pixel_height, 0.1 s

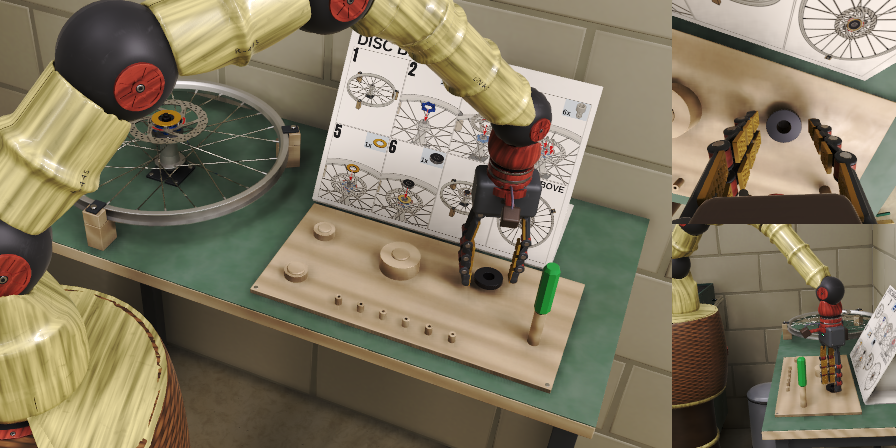R 280 935 1054, 0 100 0, 100 0 -6, 60. Base. Camera 969, 3 63 78, 100 -4 0

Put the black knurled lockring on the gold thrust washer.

R489268034500500500472 B500500500
